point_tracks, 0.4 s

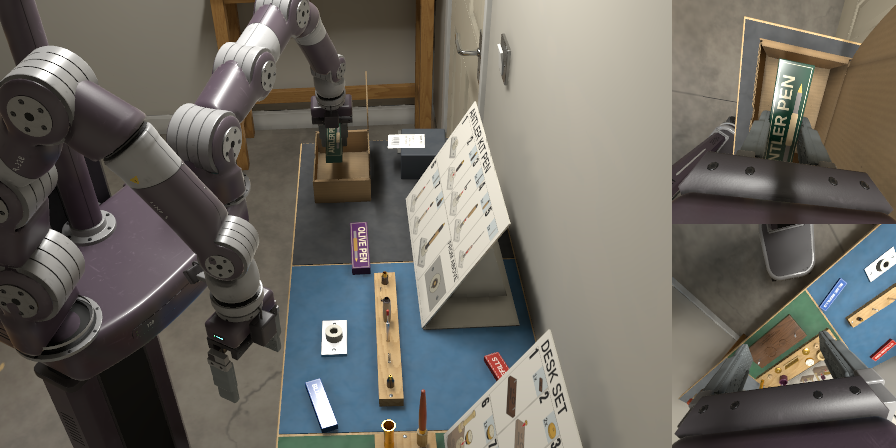R -122 202 1110, 5 77 63, 51 -57 65, 94. L -4 -206 1897, 6 64 76, 100 -4 -5, 39. Base. Camera 1153, -6 -77 -63
0: (238.4, 305.8, 1.034)
1: (225.6, 393.6, 1.073)
2: (271.9, 338.6, 1.147)
10: (330.2, 100.8, 1.806)
11: (345.4, 138.0, 1.896)
12: (321.3, 139.0, 1.898)
base: (0.000, 0.000, 0.000)

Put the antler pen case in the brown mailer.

0: (238.3, 305.9, 1.033)
1: (225.5, 393.7, 1.073)
2: (271.8, 338.6, 1.146)
10: (336.4, 111.7, 1.821)
11: (350.5, 148.1, 1.911)
12: (328.1, 149.0, 1.914)
